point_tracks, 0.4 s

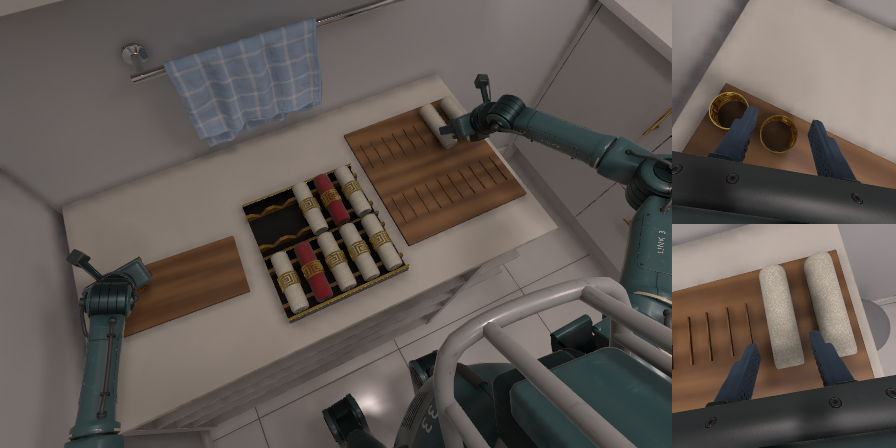R 306 -253 1029, -24 -11 97, 91 -38 18, 54. L -456 103 855, -38 -13 92, 81 -52 26, 55. Base. Camera 893, 0 -44 -90
0: (480.4, 118.9, 0.913)
1: (440.9, 130.1, 1.023)
2: (465.2, 120.7, 1.036)
10: (116.0, 286.2, 0.745)
11: (139.5, 261.5, 0.865)
12: (106.2, 280.8, 0.845)
base: (0.000, 0.000, 0.000)

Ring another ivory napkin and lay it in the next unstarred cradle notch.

0: (477.3, 128.1, 0.935)
1: (438.9, 138.2, 1.045)
2: (462.8, 128.9, 1.058)
10: (122.7, 290.5, 0.769)
11: (144.7, 265.9, 0.889)
12: (112.4, 284.8, 0.869)
